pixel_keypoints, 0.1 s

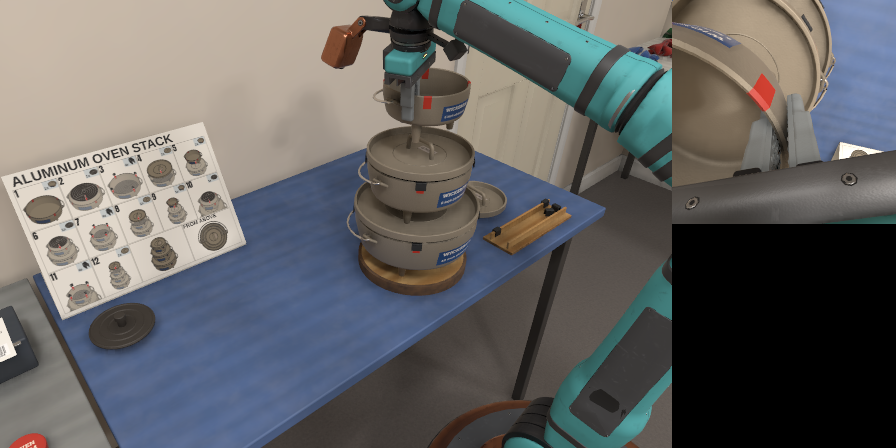R 132 -201 945, 7 76 65, -49 59 -64, 8. Camera 762, -1 -82 -57

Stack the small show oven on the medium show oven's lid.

R574235500574328499570336504
